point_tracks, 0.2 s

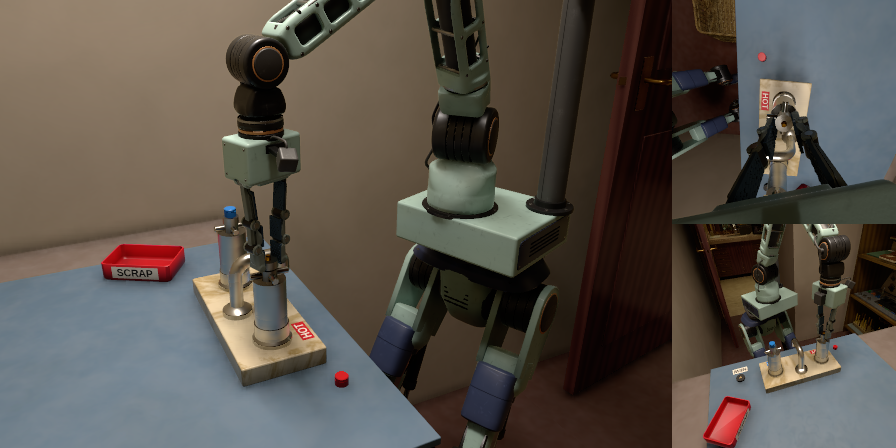R -103 43 892, 1 92 39, -70 28 -66, 27. Base. Camera 581, 0 -92 -39
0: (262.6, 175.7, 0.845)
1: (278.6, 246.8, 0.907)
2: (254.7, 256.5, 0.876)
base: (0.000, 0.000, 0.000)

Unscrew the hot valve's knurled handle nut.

0: (262.0, 175.3, 0.844)
1: (269.3, 248.4, 0.900)
2: (264.1, 254.0, 0.882)
